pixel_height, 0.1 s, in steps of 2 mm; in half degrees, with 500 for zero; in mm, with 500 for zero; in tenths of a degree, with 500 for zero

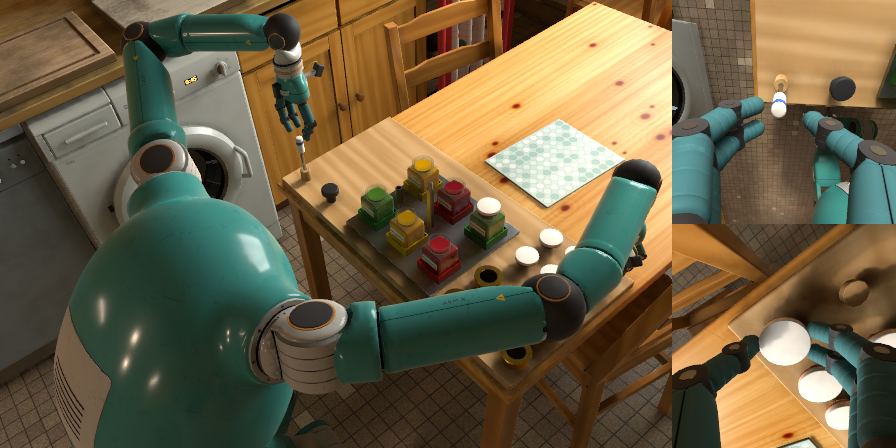R 402 962 731, 0 100 0, -100 0 -8, 40, tips 0 -29 146, 12 28 147, -12 28 147. L -174 838 1085, -1 100 0, 60 1 -80, 34, tips 0 26 145, 12 -25 147, -12 -25 147. Base. Camera 1747, -8 73 68, 99 11 0

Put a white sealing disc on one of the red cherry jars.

R605271392500500500484t500510497i500494498m500494498 L298128455500500500501t500500500i500500500m500500500 B500500500
